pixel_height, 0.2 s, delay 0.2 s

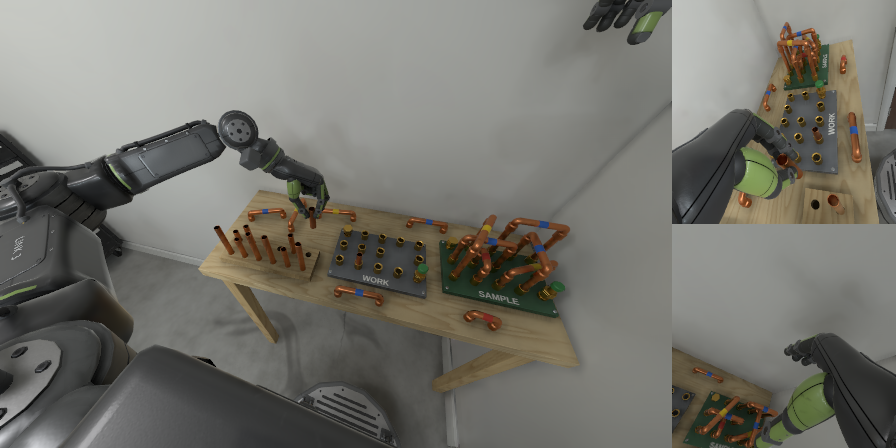R 342 36 363, 0 100 -1, 36 1 93, 96, tips 15 -12 123, 21 106 124, 4 106 125, -13 107 122, -28 104 102. L -57 370 377, 10 97 -22, -96 4 -27, 6, tips 15 -35 124, 24 -55 126, 5 -58 125, -10 -42 56, -22 -42 51. Base. Camera 558, 0 74 68, 100 0 0

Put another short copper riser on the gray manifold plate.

R617022522 L348226160502500500494t502485495i498508497m500507497r500500501l501501501 B500500500
